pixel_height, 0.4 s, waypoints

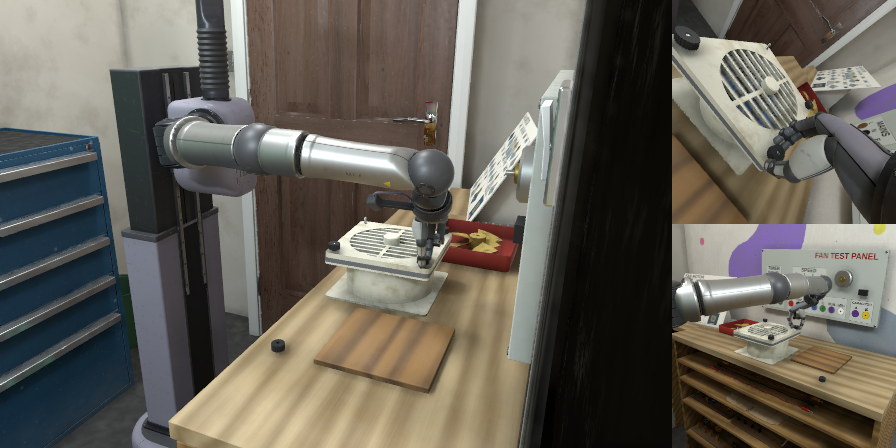R 155 355 847, 0 100 0, 29 0 96, 21, tips 13 22 105, 20 56 105, 6 56 106, -8 34 56. Base. Camera 463, 0 33 94, 100 0 0

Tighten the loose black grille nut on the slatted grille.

R422257107499537500481t501509498i499495499m499495498r500500498 B500500500
